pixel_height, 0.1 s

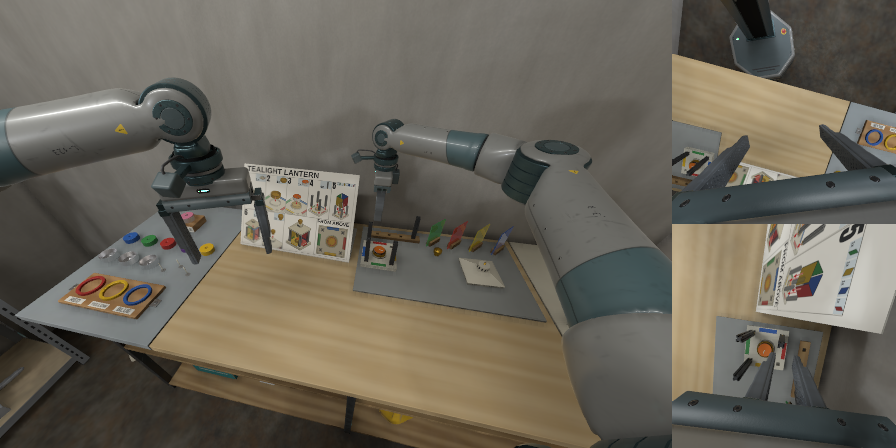R 142 455 632, 0 100 0, 19 0 98, 31. L -208 332 333, 0 100 0, -98 0 -21, 128. Base. Camera 613, 0 62 78, 100 0 0

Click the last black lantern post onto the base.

R395210161500500500500 L232250281 B500500500
